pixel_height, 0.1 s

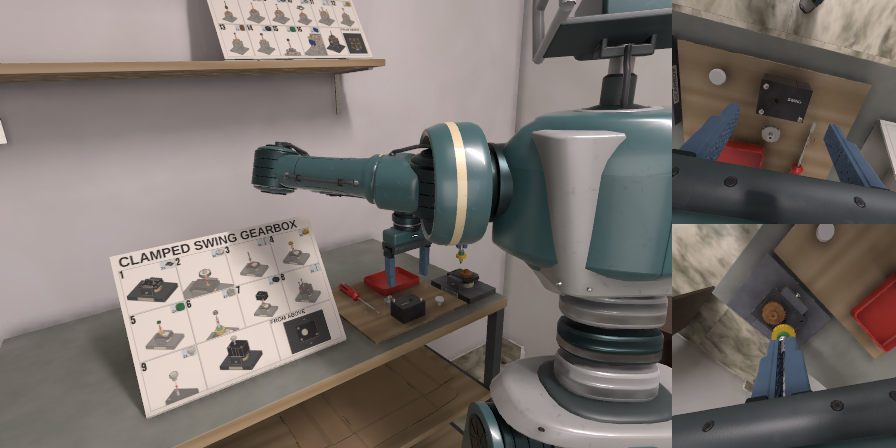R 314 396 1016, 0 100 -1, -100 0 3, 5. L 145 414 874, 0 100 1, -86 0 -51, 88. Base. Camera 530, -2 30 95, 100 6 0

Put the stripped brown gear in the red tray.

R473242133500500500495 L409274116500500500460 B500500500
